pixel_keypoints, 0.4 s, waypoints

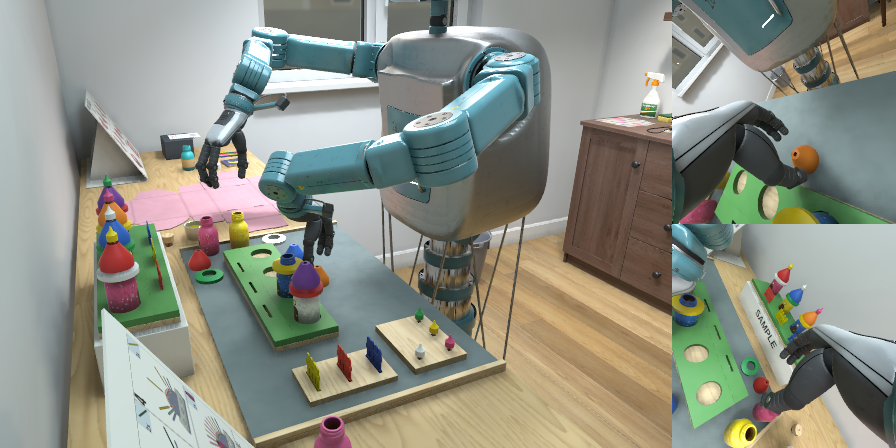R -226 -98 1090, 1 93 38, -59 31 -74, 62, tips 15 8 125, 21 85 125, 4 85 125. L -37 66 1047, 1 93 37, -37 35 -86, 60, tips 15 -9 124, 21 -84 125, 4 -84 125. Base. Camera 520, -1 -93 -37

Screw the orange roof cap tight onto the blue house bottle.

R386343500t500500500i500500500 L480496516473592514489565518t500500500i500500500m500499500
